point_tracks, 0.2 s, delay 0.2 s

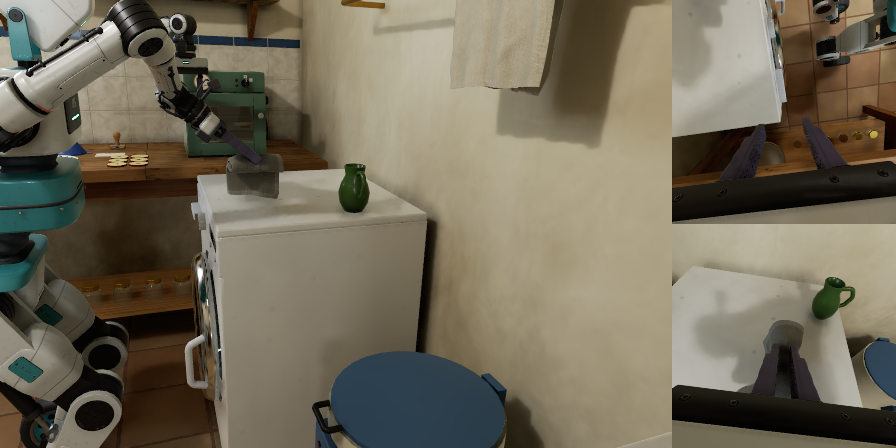R -215 -176 1308, 71 55 44, 32 30 -90, 16. L -463 -348 1542, -3 95 31, -94 7 -32, 60. Camera 1220, 3 -95 -31
0: (217.4, 128.6, 1.255)
1: (253.0, 155.8, 1.324)
2: (255.4, 158.3, 1.291)
10: (185.2, 72.2, 1.505)
11: (174.2, 112.2, 1.529)
12: (200.8, 112.1, 1.555)

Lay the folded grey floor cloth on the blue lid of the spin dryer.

0: (221.9, 131.0, 1.168)
1: (261.3, 160.4, 1.227)
2: (262.6, 162.6, 1.201)
10: (185.2, 72.2, 1.505)
11: (174.2, 112.2, 1.529)
12: (200.7, 112.1, 1.555)
